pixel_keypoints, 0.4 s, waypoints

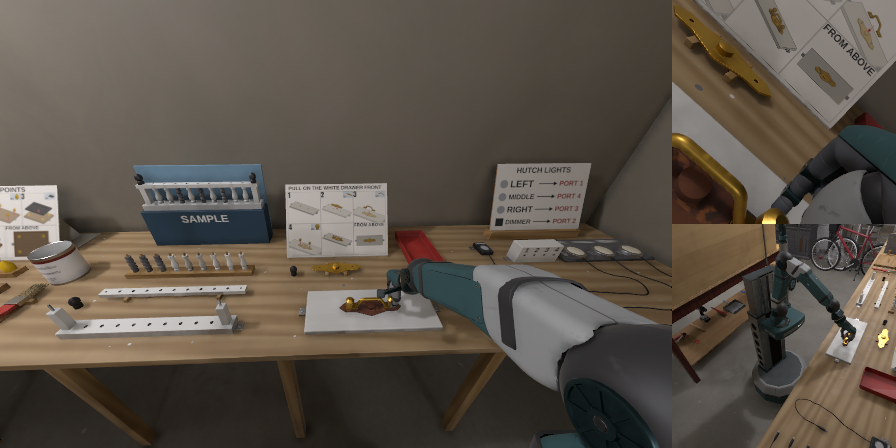R 171 228 683, 0 85 52, -2 -52 85, 10, tips 15 28 124, 15 64 125, 7 43 70. Base. Head 12 31. Camera 1453, 0 -86 -52

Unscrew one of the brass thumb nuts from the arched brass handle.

R560566499556614506553606493t497519496i504481495m500500500 B500500500
